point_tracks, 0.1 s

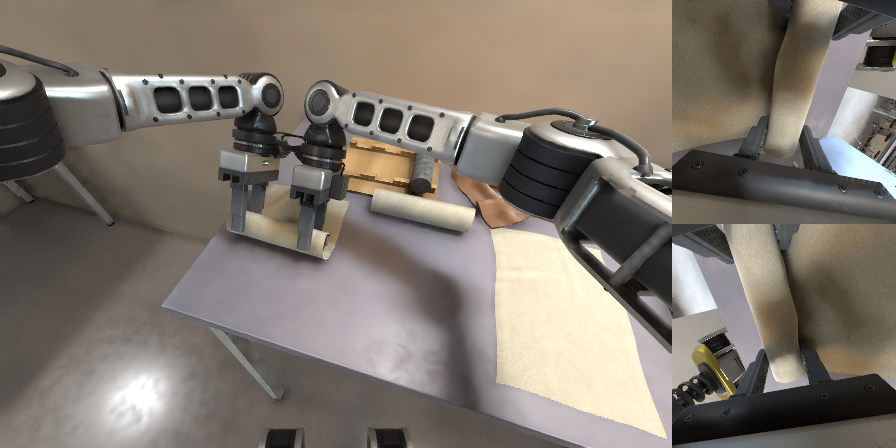R -44 24 469, -17 94 29, 26 -24 93, 43. L -157 -6 494, -17 94 28, -26 23 -94, 43. Base. Head 0 49. Camera 398, 0 -66 -75
0: (320.3, 166.0, 0.435)
1: (302.1, 242.8, 0.440)
2: (315.2, 232.1, 0.499)
10: (252.5, 151.2, 0.460)
11: (235.7, 224.0, 0.464)
12: (255.8, 216.2, 0.523)
base: (0.000, 0.000, 0.000)
head: (-0.002, 0.850)

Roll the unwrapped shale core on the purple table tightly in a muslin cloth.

0: (320.2, 162.7, 0.430)
1: (302.3, 239.9, 0.437)
2: (314.6, 230.2, 0.492)
10: (251.7, 148.3, 0.456)
11: (235.6, 221.5, 0.462)
12: (254.5, 214.4, 0.517)
base: (0.000, 0.000, -0.001)
